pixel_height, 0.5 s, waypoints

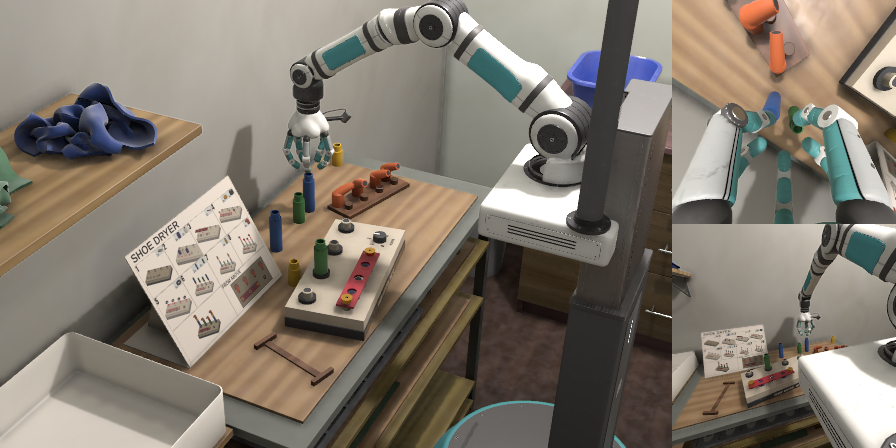R -70 1201 2227, 0 100 0, -65 0 -76, 47, tips 0 -31 146, 30 -10 147, 18 26 146, -18 25 147, -29 -10 146. Base. Camera 1370, 0 53 85, 100 0 0

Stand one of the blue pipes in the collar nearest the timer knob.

R307165144500499500501t500501500i500500500m500500500r500500500l500500500
